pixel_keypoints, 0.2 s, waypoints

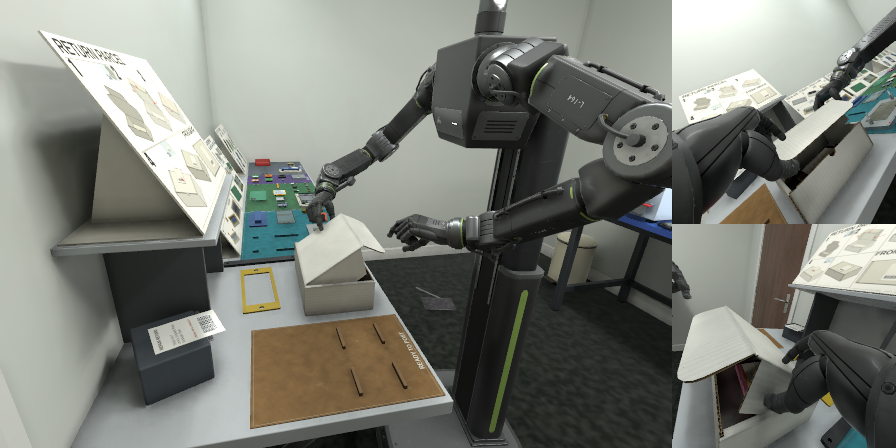R -24 10 977, 24 94 -23, -56 -6 -83, 31, tips 12 10 104, 13 70 105, 5 37 62, -8 34 54, -18 33 48. L 148 42 797, -55 55 62, 74 68 5, 18, tips 12 -22 105, 12 -69 105, 5 -37 62, -9 -34 56, -18 -32 50. Base. Camera 1326, 2 -94 -35

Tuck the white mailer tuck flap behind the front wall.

R481445501496504503484503496t500499500i500501500m500500500r500500501l500500500 L583459657551506630543493628t500494500i500500500m500500500r500500500l501500500 B500500500
